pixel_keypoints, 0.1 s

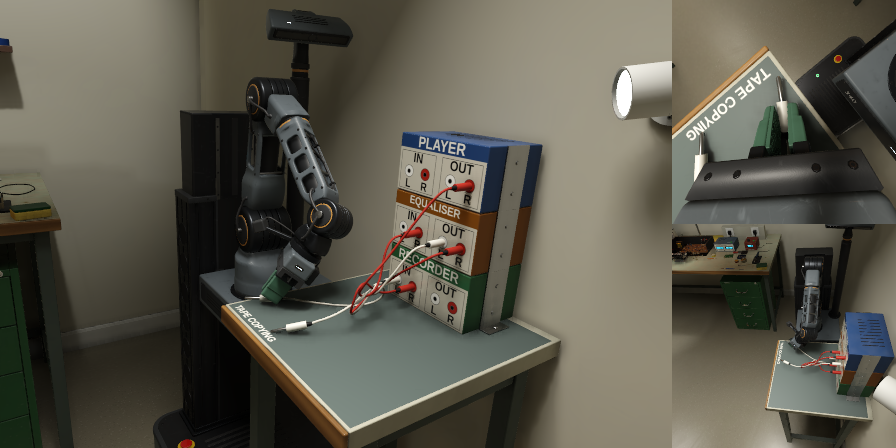R -127 136 958, -62 77 16, -10 -28 95, 13. Base. Camera 431, 6 -96 -28

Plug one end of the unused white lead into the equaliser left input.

R473507492437580496436574484 B500500500
